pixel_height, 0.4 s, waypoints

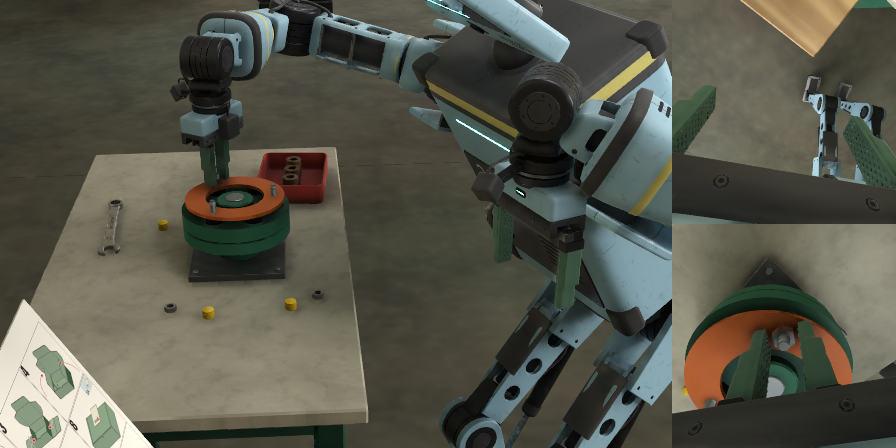R -217 684 1595, 0 100 1, 51 -1 86, 25. L 216 567 1021, 0 100 0, -43 0 90, 110. Base. Camera 817, -1 44 90, 100 2 0

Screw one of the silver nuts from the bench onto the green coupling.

R216174133500396500500 L532272250
